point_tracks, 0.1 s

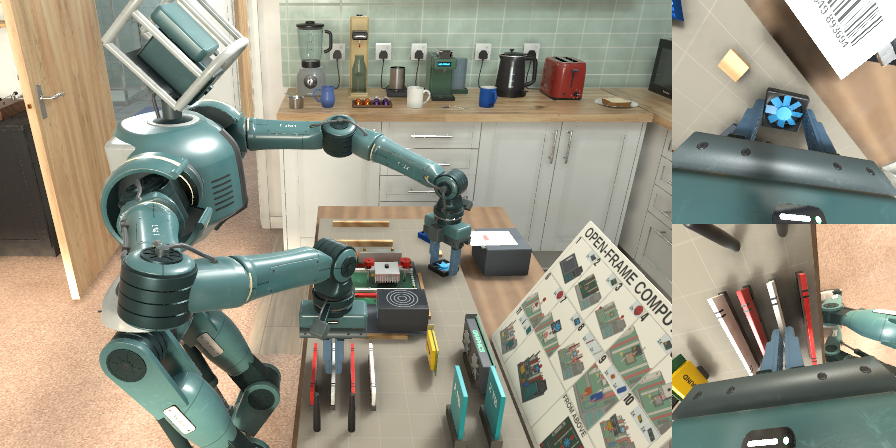R -4 246 960, 0 91 42, -100 -1 2, 5. L 261 99 1330, 0 91 42, 57 35 -75, 54. Base. Camera 683, 0 -91 -42
0: (332.3, 306.0, 0.910)
1: (339.9, 364.1, 0.960)
2: (325.3, 363.9, 0.960)
10: (446.8, 218.9, 1.279)
11: (453.7, 270.2, 1.303)
12: (432.0, 257.9, 1.358)
base: (0.000, 0.000, 0.000)

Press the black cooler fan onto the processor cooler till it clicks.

0: (332.2, 306.0, 0.909)
1: (338.3, 364.1, 0.959)
2: (326.8, 364.0, 0.960)
10: (446.7, 218.9, 1.279)
11: (452.0, 269.3, 1.307)
12: (433.5, 258.8, 1.354)
